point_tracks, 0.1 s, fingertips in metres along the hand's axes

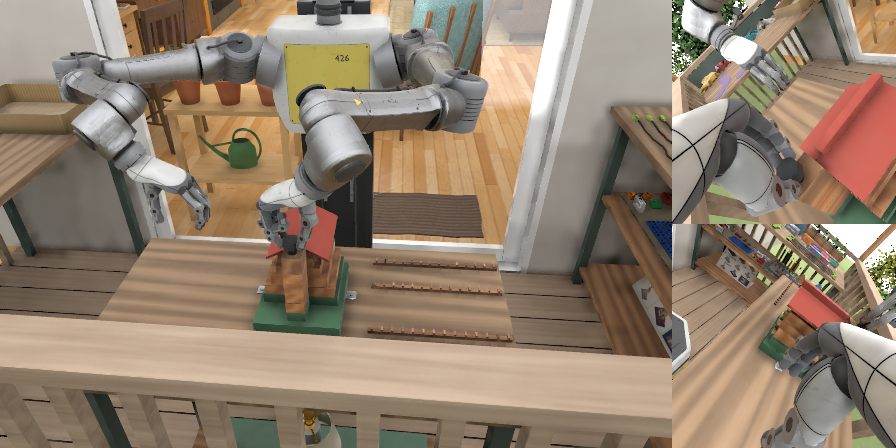R -322 -15 1066, 3 82 57, 99 4 -10, 74, tips 11 6 134, 25 96 135, 7 96 136, -12 97 131. L -80 28 903, 2 82 58, 89 25 -38, 22, tips 15 -31 134, 25 -69 135, 7 -68 135, -11 -47 60. Base. Camera 1574, -3 -82 -57
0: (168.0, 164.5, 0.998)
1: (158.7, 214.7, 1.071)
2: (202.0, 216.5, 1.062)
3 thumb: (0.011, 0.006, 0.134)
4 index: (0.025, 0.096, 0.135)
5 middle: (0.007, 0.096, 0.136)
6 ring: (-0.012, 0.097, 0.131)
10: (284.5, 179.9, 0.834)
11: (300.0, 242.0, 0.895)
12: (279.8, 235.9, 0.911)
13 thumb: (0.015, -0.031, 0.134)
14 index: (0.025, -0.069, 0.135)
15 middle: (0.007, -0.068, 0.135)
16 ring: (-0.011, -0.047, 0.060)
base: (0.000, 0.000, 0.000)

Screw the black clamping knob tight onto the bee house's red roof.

0: (168.5, 164.0, 0.998)
1: (159.1, 214.2, 1.071)
2: (202.5, 216.0, 1.062)
3 thumb: (0.011, 0.005, 0.134)
4 index: (0.024, 0.096, 0.135)
10: (285.2, 179.4, 0.835)
11: (297.2, 240.4, 0.899)
12: (284.3, 236.5, 0.909)
13 thumb: (0.017, -0.067, 0.118)
14 index: (0.022, -0.050, 0.128)
15 middle: (0.006, -0.048, 0.126)
16 ring: (-0.011, -0.046, 0.060)
base: (0.000, 0.000, -0.001)
